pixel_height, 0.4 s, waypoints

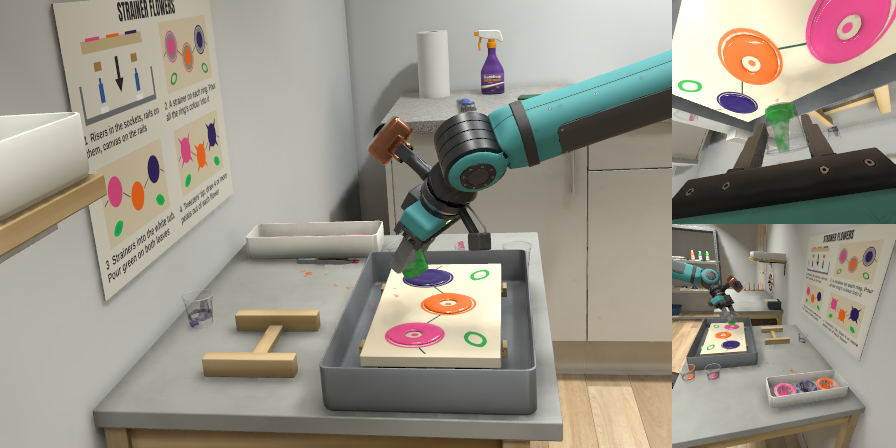R 77 410 1166, -36 79 50, -66 16 -73, 47. Camera 550, -2 29 96, 100 8 0

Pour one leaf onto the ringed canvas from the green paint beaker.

R466277132496488488498
